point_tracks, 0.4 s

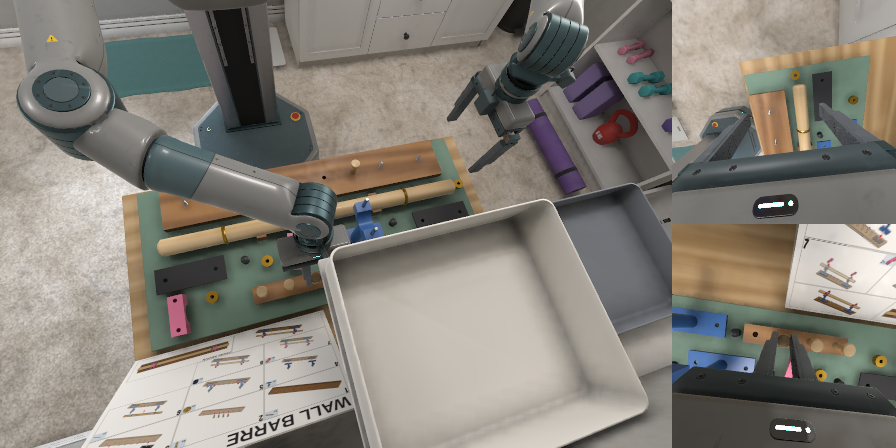R -46 121 687, -4 55 84, -96 22 -18, 22. L 297 -191 708, -11 30 95, 26 93 -27, 128. Base. Camera 772, 11 -30 -95
0: (313.3, 252.0, 0.587)
1: (323.6, 274.7, 0.691)
2: (305.4, 279.3, 0.684)
10: (494.7, 105.9, 0.594)
11: (475.6, 168.6, 0.688)
12: (452.0, 113.8, 0.728)
base: (0.000, 0.000, 0.000)

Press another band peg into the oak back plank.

0: (315.0, 240.4, 0.560)
1: (320.6, 267.0, 0.662)
2: (311.6, 269.3, 0.659)
10: (494.7, 105.8, 0.594)
11: (475.6, 168.6, 0.688)
12: (452.0, 113.7, 0.728)
base: (0.000, 0.000, 0.001)
